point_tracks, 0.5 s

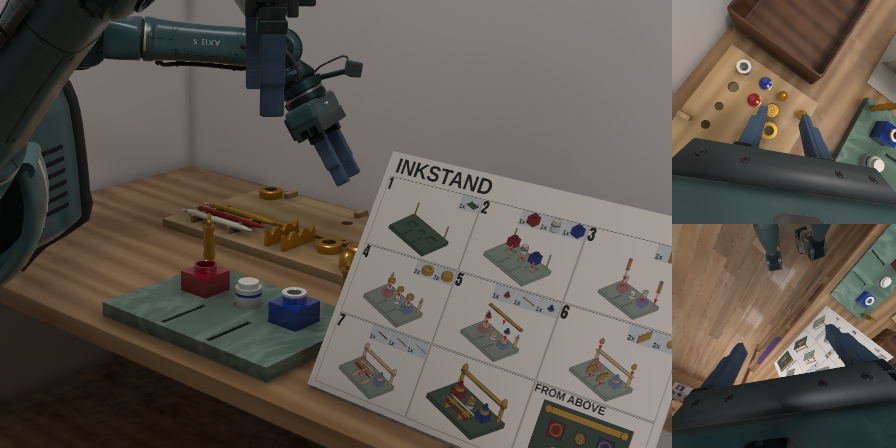R -67 -125 1034, -3 95 32, -17 -32 93, 110. L 15 -78 1696, 47 88 11, -30 28 -91, 45. Base. Camera 613, 3 -95 -32
0: (264.0, -45.4, 0.996)
1: (271.5, 103.0, 0.973)
2: (255.3, 74.2, 1.095)
10: (307.5, 101.0, 1.682)
11: (338.4, 176.7, 1.666)
12: (351.0, 166.4, 1.726)
base: (0.000, 0.000, 0.000)

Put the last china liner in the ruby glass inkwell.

0: (264.2, -45.3, 0.996)
1: (271.6, 103.1, 0.973)
2: (255.3, 74.2, 1.094)
10: (377.3, 109.0, 1.719)
11: (417.7, 179.1, 1.724)
12: (412.3, 167.7, 1.786)
